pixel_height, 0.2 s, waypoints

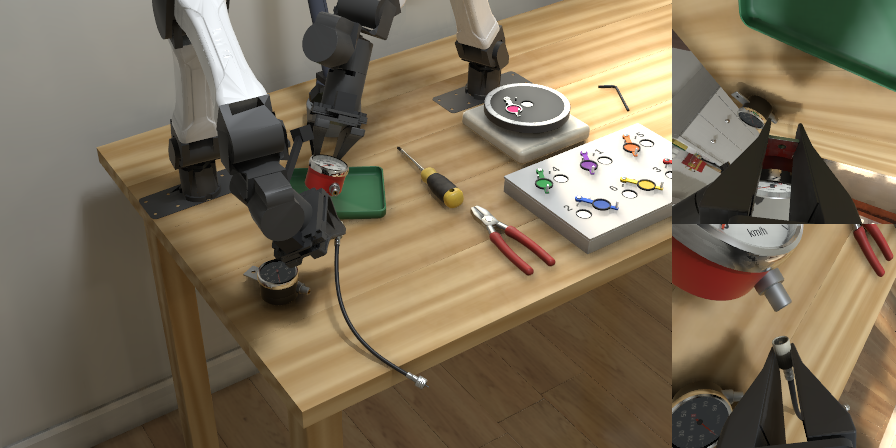R -23 833 1093, 56 81 18, 83 -53 -18, 13. L -44 816 1228, -24 81 -54, 96 29 1, 23. Camera 924, -2 60 80, 100 3 0

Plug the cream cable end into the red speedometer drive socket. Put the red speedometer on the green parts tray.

R339229099481493496490 L325173101502498504490
